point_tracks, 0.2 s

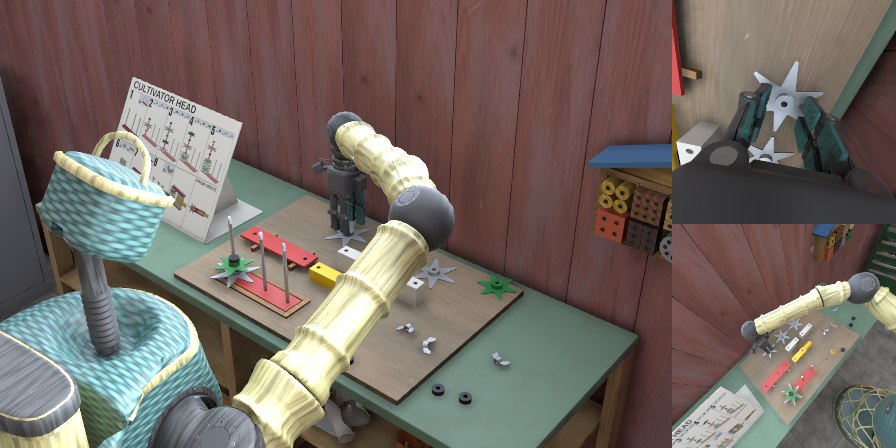R 28 -10 2123, 3 85 53, 66 -41 62, 42. Camera 1194, -3 -84 -54
0: (345.8, 174.2, 2.059)
1: (338.1, 224.5, 2.104)
2: (355.5, 213.5, 2.143)

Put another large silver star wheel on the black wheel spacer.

0: (346.0, 180.7, 2.069)
1: (338.4, 230.7, 2.113)
2: (355.8, 219.6, 2.152)
